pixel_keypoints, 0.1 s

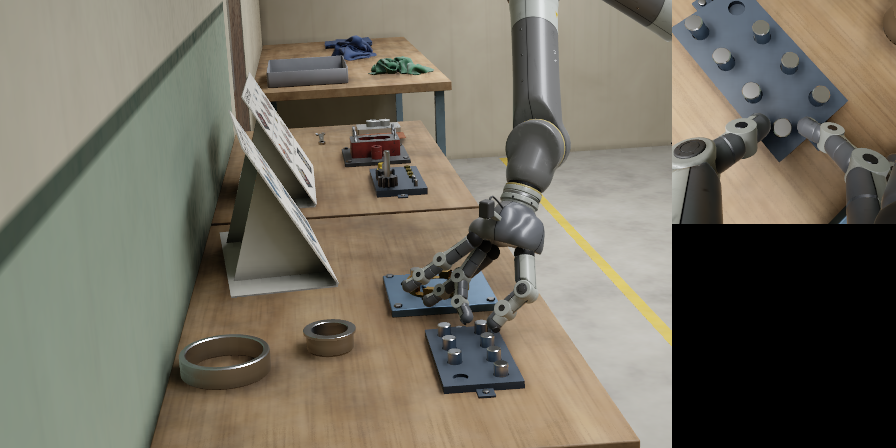R 221 135 1585, -34 92 -18, -76 -16 63, 26, tips 0 -26 176, 30 123 158, 0 24 178, -30 118 163. Base. Camera 612, -6 -96 -27

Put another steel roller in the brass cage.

R670527501655640503634632499t500505500i500502499m500495500r500507494 B500500500
